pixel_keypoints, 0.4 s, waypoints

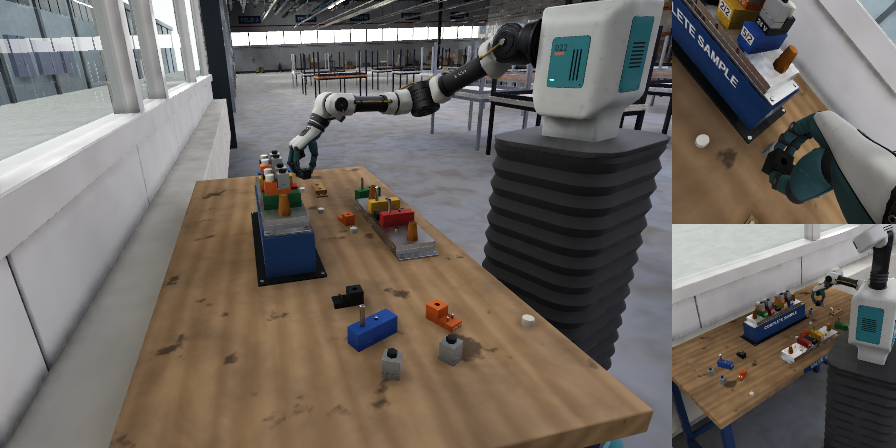R -99 -171 1334, 4 93 37, -85 23 -47, 22, tips 15 29 124, 24 66 125, 7 66 125, -10 42 56, -22 42 51. Base. Camera 1327, -4 -93 -37

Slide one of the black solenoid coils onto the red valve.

R464351503471406496463408510t503522493i498488497m499489496r500500500l501499501 B500500500
